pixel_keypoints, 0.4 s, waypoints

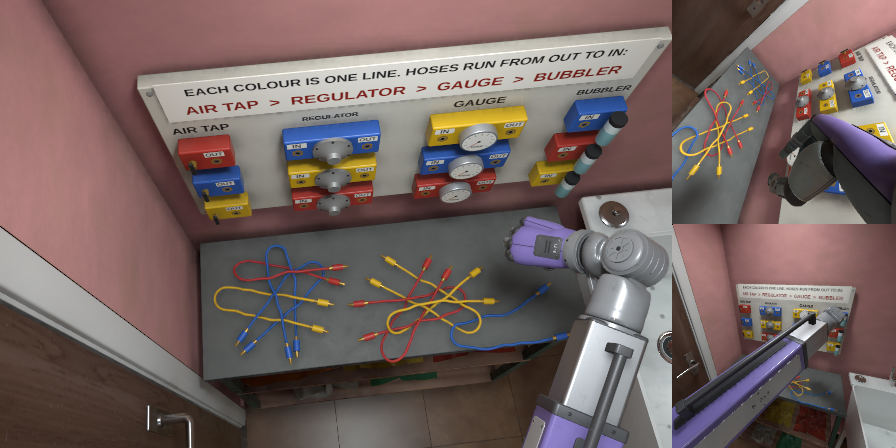R 323 50 1020, 13 4 99, -97 -18 13, 10, tips 15 27 122, 15 67 123, 7 37 87, -9 32 78, -19 32 71. Base. Camera 1277, 0 -40 -92

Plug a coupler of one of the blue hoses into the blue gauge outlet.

R720566556710574550690571549t500500500i500500500m500500500r500500500l501501501 B500500500
